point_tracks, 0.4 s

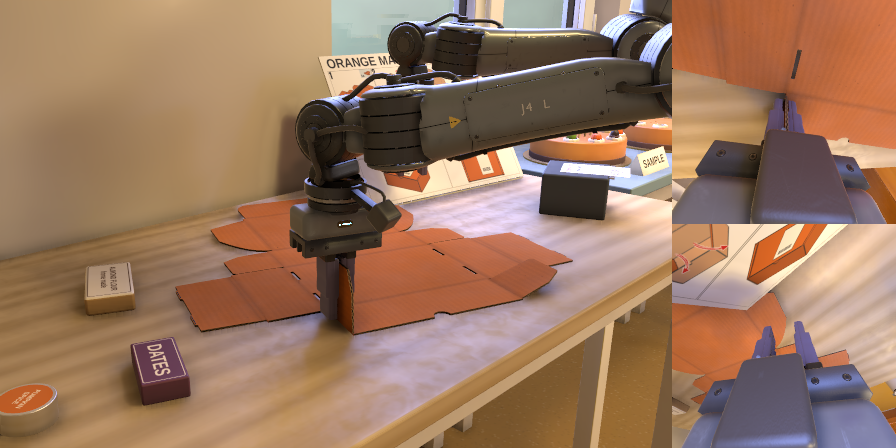R 130 -98 1183, 1 95 30, 99 -6 16, 30. L -1 96 806, 0 95 30, 91 -12 40, 7. Base. Camera 1133, 0 -95 -30
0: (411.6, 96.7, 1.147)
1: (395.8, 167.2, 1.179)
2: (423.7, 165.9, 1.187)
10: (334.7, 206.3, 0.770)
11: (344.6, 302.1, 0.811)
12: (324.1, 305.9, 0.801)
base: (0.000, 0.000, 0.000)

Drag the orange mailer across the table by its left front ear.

0: (411.9, 96.8, 1.147)
1: (396.1, 167.3, 1.179)
2: (424.0, 166.0, 1.187)
10: (384.7, 207.3, 0.767)
11: (389.9, 303.6, 0.808)
12: (375.5, 307.1, 0.798)
